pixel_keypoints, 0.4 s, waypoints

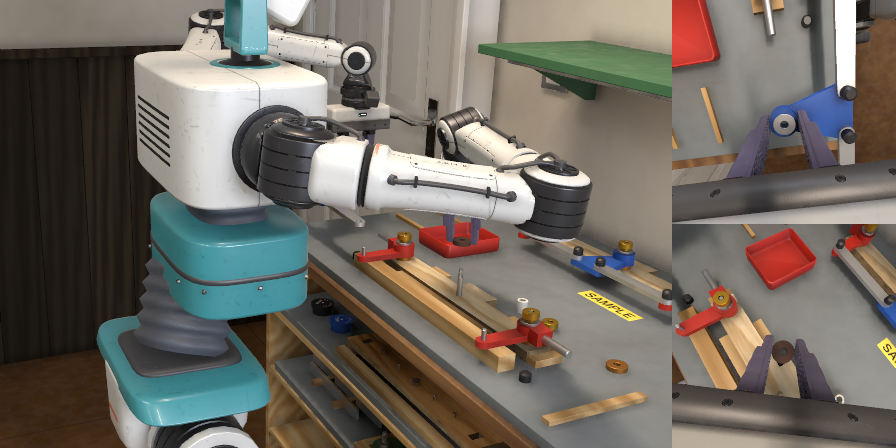R 221 18 1546, 11 61 78, 97 11 -23, 31. L 37 -80 1822, -3 95 32, -90 11 -43, 39. Base. Camera 623, 3 -95 -32

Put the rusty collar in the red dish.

R623416589619476581630478586 L519354500506440501527437498 B500500500
